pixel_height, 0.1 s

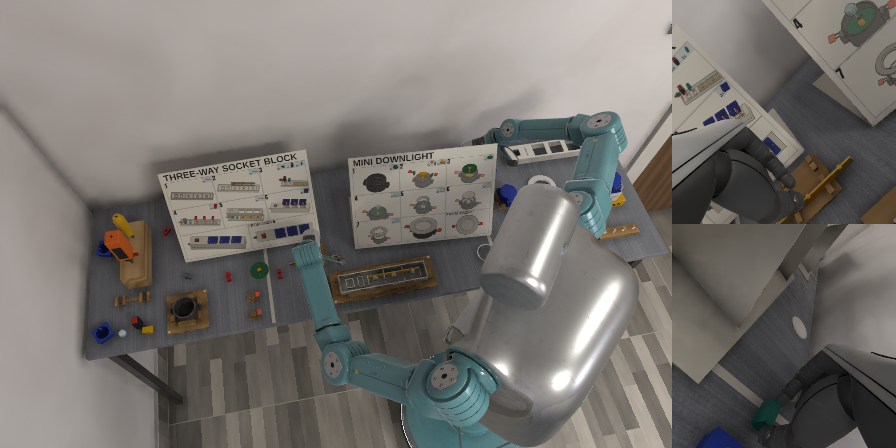R 368 1471 1067, 1 97 24, -100 0 3, 14, tips 15 25 125, 15 65 126, 6 44 74. L -123 1425 712, 0 100 0, 14 0 -99, 0, tips 15 -36 125, 16 -58 126, 6 -44 74. Base. Camera 1498, -4 87 49, 100 4 0

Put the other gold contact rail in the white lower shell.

R466160026500499500486t501510497i502490496m500500497 L314253073t500500500i500500500m500500500 B500500500
